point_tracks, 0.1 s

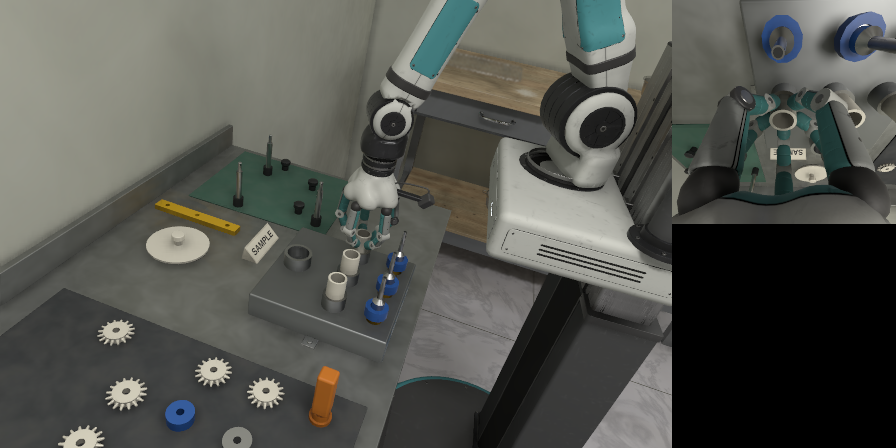R 51 25 961, -15 81 56, -96 3 -29, 24, tips 0 -21 146, 19 -6 145, 11 16 145, -12 16 147, -20 -6 146. Base. Camera 638, 15 -83 -54
0: (373.3, 182.3, 0.893)
1: (372.3, 235.5, 0.967)
2: (350.7, 236.4, 0.954)
3: (0.000, -0.021, 0.146)
4: (0.019, -0.006, 0.145)
5: (0.011, 0.016, 0.145)
6: (-0.012, 0.016, 0.147)
7: (-0.020, -0.006, 0.146)
base: (0.000, 0.000, 0.000)

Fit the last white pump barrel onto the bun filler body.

0: (373.3, 183.1, 0.894)
1: (372.0, 236.3, 0.968)
2: (351.1, 237.2, 0.955)
3: (0.000, -0.022, 0.146)
4: (0.019, -0.007, 0.145)
5: (0.011, 0.016, 0.146)
7: (-0.020, -0.007, 0.146)
